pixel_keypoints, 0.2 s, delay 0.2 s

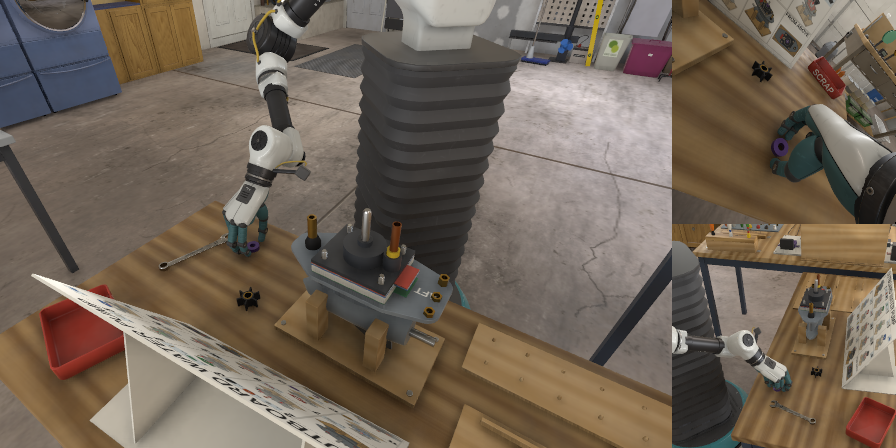R -187 44 841, -1 79 61, -53 51 -68, 39, tips 15 20 124, 24 74 125, 6 74 125, -10 41 65, -22 40 59. Base. Camera 562, 1 -79 -61

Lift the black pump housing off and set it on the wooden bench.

R409449481429502496402534469t500483500i500521499m500517500r500500500l500500500 B500500500
